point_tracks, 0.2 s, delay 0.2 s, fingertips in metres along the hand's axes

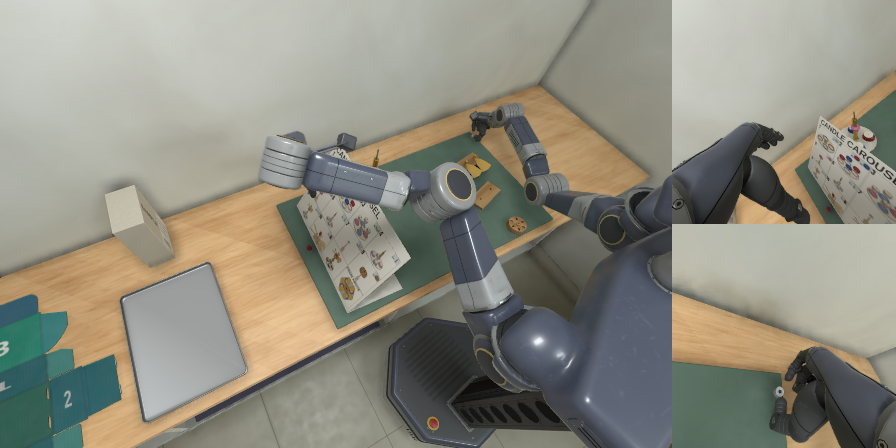R 564 -363 1357, -4 51 86, 1 -86 51, 14, tips 17 27 107, 17 68 107, 6 44 75, -10 41 66, -22 39 59. L -65 -119 723, 13 37 92, 27 88 -39, 96, tips 15 12 123, 21 -106 124, 4 -106 125, -13 -107 122, -28 -104 102. Base. Camera 981, 4 -51 -86
0: (485.8, 110.4, 1.254)
1: (474.0, 137.1, 1.348)
2: (472.4, 131.0, 1.366)
3 thumb: (0.017, 0.027, 0.107)
4 index: (0.017, 0.068, 0.107)
5 middle: (0.006, 0.044, 0.075)
6 ring: (-0.010, 0.041, 0.066)
7 little: (-0.022, 0.039, 0.059)
10: (290.9, 134.6, 0.613)
11: (311.4, 190.9, 0.700)
12: (298.8, 147.3, 0.746)
13 thumb: (0.015, 0.012, 0.123)
14 index: (0.021, -0.106, 0.124)
15 middle: (0.004, -0.106, 0.125)
16 ring: (-0.013, -0.107, 0.122)
17 little: (-0.028, -0.104, 0.102)
base: (0.000, 0.000, 0.000)

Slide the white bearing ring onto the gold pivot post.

0: (484.0, 113.5, 1.266)
1: (472.6, 139.7, 1.360)
2: (470.9, 133.6, 1.378)
3 thumb: (0.018, 0.026, 0.106)
6 ring: (-0.010, 0.041, 0.065)
7 little: (-0.021, 0.039, 0.059)
10: (290.9, 134.5, 0.613)
11: (311.5, 190.8, 0.700)
12: (298.8, 147.3, 0.746)
